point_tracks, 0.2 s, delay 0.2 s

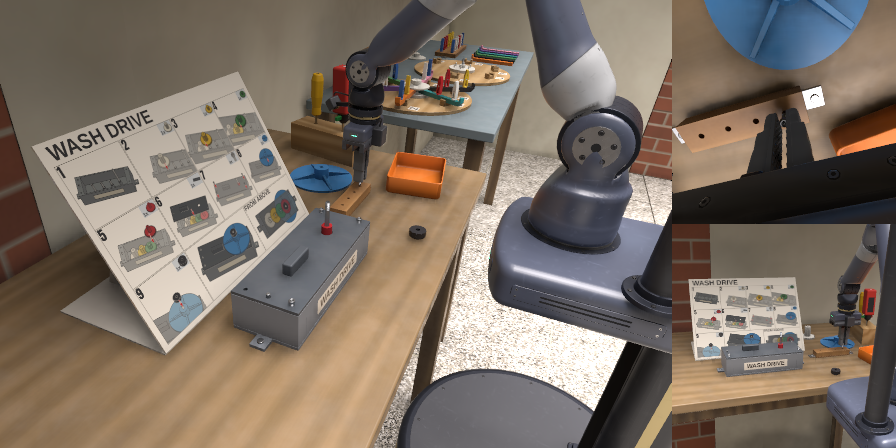R 52 -105 1049, -5 86 51, 40 -45 79, 8. Base. Camera 493, 4 -86 -51
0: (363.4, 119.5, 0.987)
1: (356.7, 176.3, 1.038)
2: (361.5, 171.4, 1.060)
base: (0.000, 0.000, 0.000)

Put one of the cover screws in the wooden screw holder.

0: (363.4, 125.6, 0.994)
1: (357.2, 181.1, 1.047)
2: (360.8, 177.3, 1.064)
